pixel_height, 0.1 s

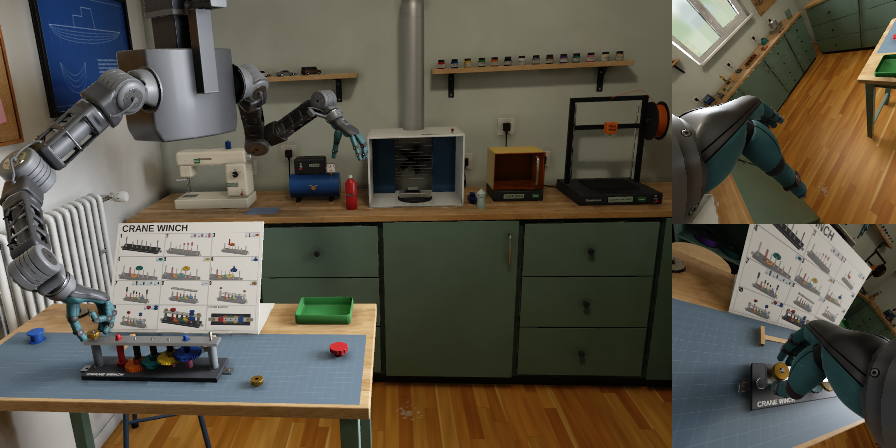R -586 559 1131, 0 100 -1, 57 1 82, 33, tips 15 23 124, 24 70 125, 6 71 125, -10 40 66. L 26 306 1926, 0 100 0, -81 0 59, 96, tips 15 12 123, 21 -106 124, 4 -106 125, -13 -107 122. Base. Camera 660, -1 28 96, 100 5 0

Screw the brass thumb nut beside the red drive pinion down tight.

R092331101501443501499t500500500i500500500m500500500r500500500 L346155354 B500500500
